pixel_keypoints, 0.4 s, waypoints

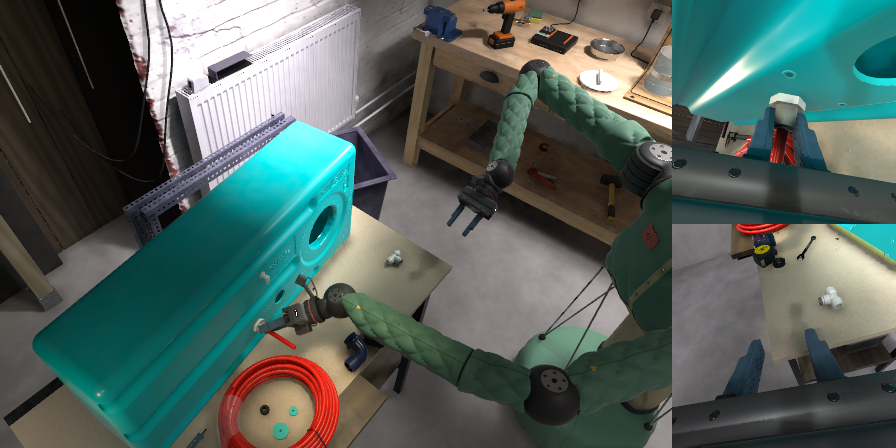R 372 10 1474, -63 78 -5, -70 -54 47, 46. L -179 268 1238, -91 37 16, 26 24 94, 21. Camera 1209, 2 -67 -74

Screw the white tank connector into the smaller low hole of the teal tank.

R644458500629512500611495500 L475636529431656493430650511
